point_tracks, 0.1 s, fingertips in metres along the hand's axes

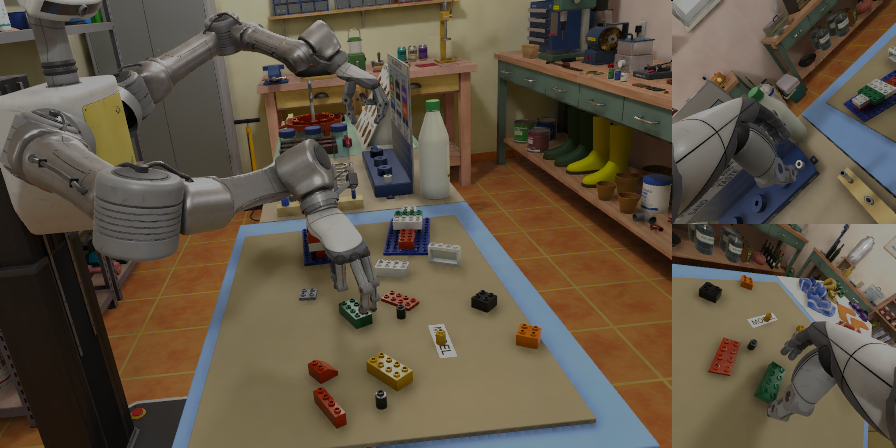R 30 117 939, 9 92 38, 45 30 -84, 79, tips 11 3 134, 25 98 135, 7 98 135, -11 44 71. L 77 -277 1446, 9 92 37, -98 2 19, 44, tips 14 -21 134, 26 -81 135, 7 -81 135, -11 -44 71. Base. Camera 520, -9 -92 -37
0: (346.4, 227.1, 0.894)
1: (339.3, 280.5, 0.981)
2: (367.0, 303.9, 0.898)
3 thumb: (0.011, 0.003, 0.134)
4 index: (0.025, 0.098, 0.135)
5 middle: (0.007, 0.098, 0.135)
6 ring: (-0.011, 0.044, 0.071)
10: (361.0, 70.6, 1.402)
11: (352.4, 118.3, 1.453)
12: (376.6, 116.8, 1.440)
13 thumb: (0.014, -0.021, 0.134)
14 index: (0.026, -0.081, 0.135)
15 middle: (0.007, -0.081, 0.135)
16 ring: (-0.011, -0.044, 0.071)
base: (0.000, 0.000, 0.000)

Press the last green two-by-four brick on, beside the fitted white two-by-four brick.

0: (346.7, 235.7, 0.900)
1: (339.7, 288.1, 0.987)
2: (367.2, 311.9, 0.904)
3 thumb: (0.011, 0.004, 0.134)
4 index: (0.025, 0.099, 0.135)
5 middle: (0.007, 0.099, 0.135)
10: (361.0, 70.7, 1.401)
11: (352.5, 118.3, 1.452)
12: (376.6, 116.8, 1.440)
13 thumb: (0.013, -0.020, 0.134)
